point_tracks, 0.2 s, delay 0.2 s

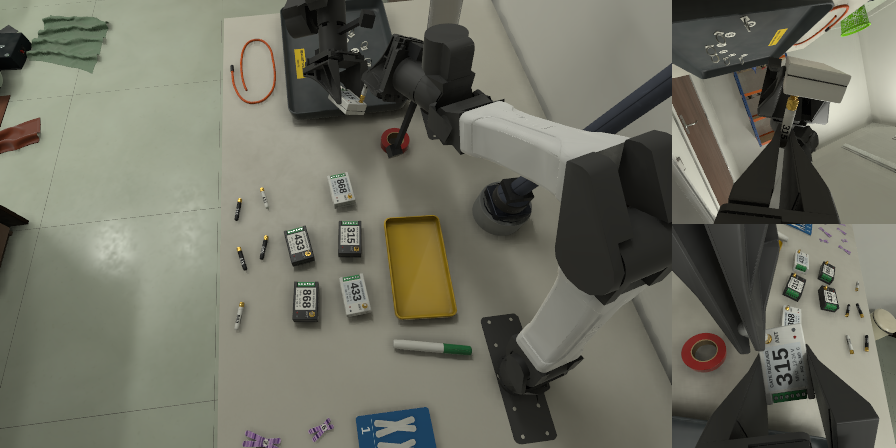R 26 -245 717, 6 99 16, -83 14 -55, 44. L 59 -270 684, -50 -64 59, -82 13 -55, 7. Camera 1477, -2 -43 -90
0: (344.8, 32.0, 0.698)
1: (361.0, 98.3, 0.735)
2: (334.6, 96.7, 0.700)
10: (406.5, 107.0, 0.613)
11: (361.2, 77.5, 0.676)
12: (372.5, 78.8, 0.691)

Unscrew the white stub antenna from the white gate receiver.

0: (354.9, 34.7, 0.714)
1: (362.4, 100.2, 0.735)
2: (337.3, 95.7, 0.715)
10: (418.0, 105.4, 0.634)
11: (362.8, 79.1, 0.679)
12: (369.2, 78.7, 0.693)
